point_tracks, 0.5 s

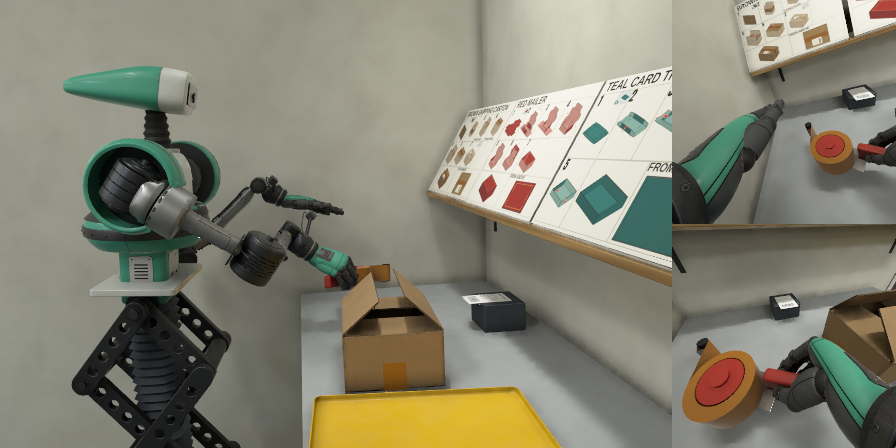R 32 157 1594, 36 70 62, 86 1 -52, 16, tips 13 29 125, 20 59 126, 4 61 125, -13 56 121, -27 55 109. L -62 13 1737, 42 90 -10, -87 37 -33, 27, tips 55 -104 74, 26 -142 99, 4 -151 106, -18 -145 97, -40 -123 85. Base. Camera 503, -6 -99 -14
0: (330.9, 249.9, 1.519)
1: (340.9, 277.5, 1.603)
2: (351.9, 278.3, 1.584)
3: (0.013, 0.029, 0.125)
4: (0.020, 0.059, 0.126)
5: (0.004, 0.061, 0.125)
6: (-0.013, 0.056, 0.121)
7: (-0.027, 0.055, 0.109)
10: (298.8, 192.5, 1.749)
11: (308.2, 229.9, 1.729)
12: (321.5, 224.3, 1.745)
13: (0.055, -0.104, 0.074)
14: (0.026, -0.142, 0.099)
15: (0.004, -0.151, 0.106)
16: (-0.018, -0.145, 0.097)
17: (-0.040, -0.123, 0.085)
base: (0.000, 0.000, 0.000)

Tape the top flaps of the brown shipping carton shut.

0: (330.1, 234.2, 1.511)
1: (342.3, 262.4, 1.593)
2: (348.8, 262.9, 1.582)
3: (0.019, 0.062, 0.111)
4: (0.020, 0.042, 0.119)
5: (0.004, 0.053, 0.122)
6: (-0.012, 0.055, 0.121)
7: (-0.028, 0.055, 0.109)
10: (298.7, 192.5, 1.749)
11: (308.0, 229.9, 1.729)
12: (321.5, 224.2, 1.744)
14: (0.026, -0.144, 0.096)
15: (0.004, -0.153, 0.102)
17: (-0.040, -0.125, 0.084)
